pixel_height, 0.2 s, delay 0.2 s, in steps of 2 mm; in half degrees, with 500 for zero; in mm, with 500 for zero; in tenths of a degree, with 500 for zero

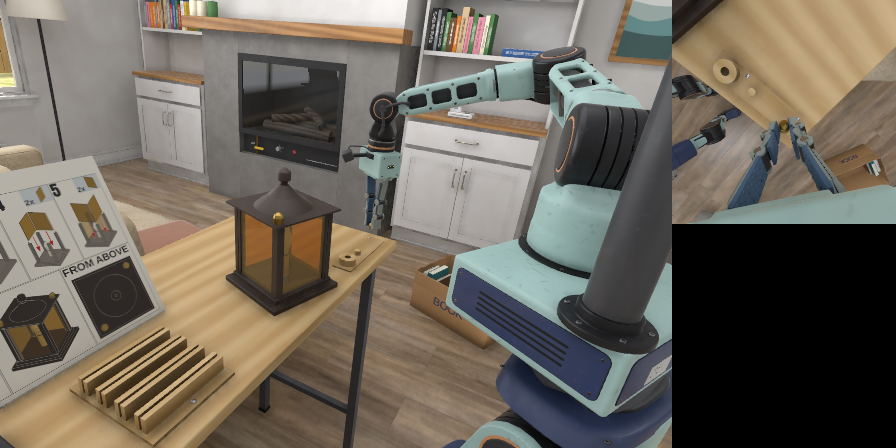R 126 405 991, 1 100 1, -47 0 88, 18. Base. Camera 1277, 3 39 92, 100 -8 0

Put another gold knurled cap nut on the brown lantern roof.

R355204460499436500492 B500500500
